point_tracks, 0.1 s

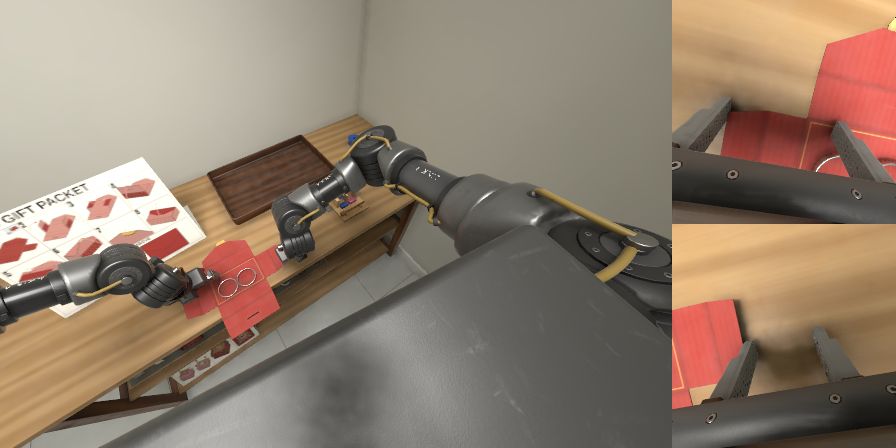R -141 90 755, -22 22 95, 83 -48 30, 59. L -423 192 687, -18 28 94, 82 -48 30, 107. Base. Camera 695, 0 -56 -83
0: (294.6, 245.1, 0.641)
1: (282.5, 255.8, 0.743)
2: (303.3, 243.7, 0.767)
10: (178.3, 285.0, 0.573)
11: (217.5, 274.3, 0.706)
12: (175.6, 297.8, 0.668)
base: (0.000, 0.000, 0.000)

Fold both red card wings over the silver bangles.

0: (294.8, 246.9, 0.632)
1: (280.9, 255.8, 0.734)
2: (302.3, 243.5, 0.759)
10: (178.9, 282.8, 0.569)
11: (218.2, 272.5, 0.701)
12: (176.3, 295.9, 0.663)
